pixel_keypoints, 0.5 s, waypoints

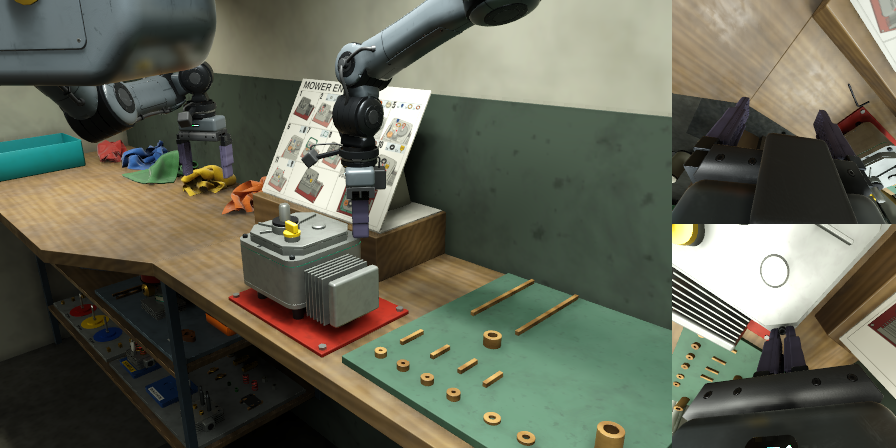R 45 9 1068, 3 94 34, 1 -34 94, 9. L -291 -121 1325, 4 94 34, 94 8 -34, 94. Base. Camera 521, -4 -94 -34

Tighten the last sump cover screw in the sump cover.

R521412494517512495527504494 L365340500 B500500500
